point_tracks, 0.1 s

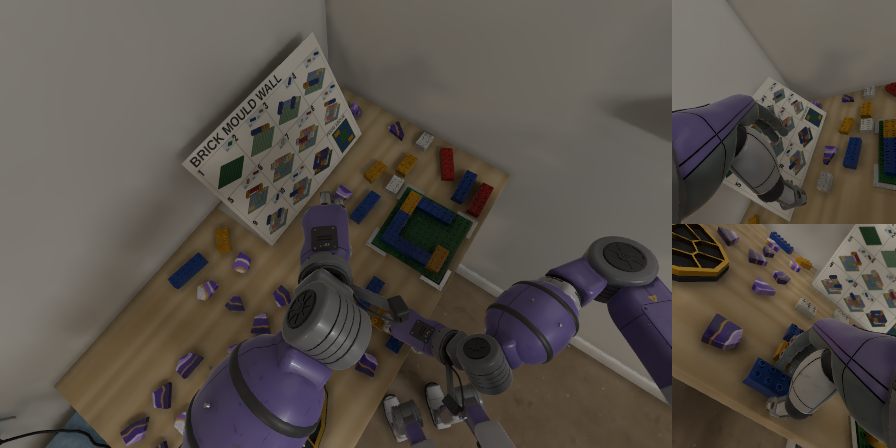R 148 249 697, 2 35 94, -82 -53 22, 36, tips 15 21 124, 24 72 125, 6 72 125, -10 40 66. L -3 17 518, 0 10 100, 8 99 -10, 71, tips 15 -4 124, 24 -90 125, 6 -90 126, -10 -40 66. Base. Camera 769, -2 -35 -94
0: (411.7, 332.2, 0.584)
1: (411.4, 340.9, 0.691)
2: (390.0, 325.9, 0.703)
3: (0.015, 0.021, 0.124)
4: (0.024, 0.072, 0.125)
5: (0.006, 0.072, 0.125)
6: (-0.010, 0.040, 0.066)
10: (332.8, 226.7, 0.399)
11: (335.6, 260.2, 0.513)
12: (331.2, 206.2, 0.522)
13: (0.015, -0.004, 0.124)
14: (0.024, -0.090, 0.125)
15: (0.006, -0.090, 0.126)
16: (-0.010, -0.040, 0.066)
base: (0.000, 0.000, 0.000)

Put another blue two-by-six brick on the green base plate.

0: (411.4, 332.0, 0.588)
1: (409.6, 339.6, 0.695)
2: (391.4, 327.0, 0.705)
3: (0.015, 0.025, 0.124)
4: (0.024, 0.067, 0.125)
5: (0.006, 0.067, 0.125)
10: (332.6, 226.8, 0.399)
11: (335.5, 260.3, 0.513)
12: (331.0, 206.2, 0.522)
15: (0.006, -0.091, 0.126)
16: (-0.010, -0.041, 0.065)
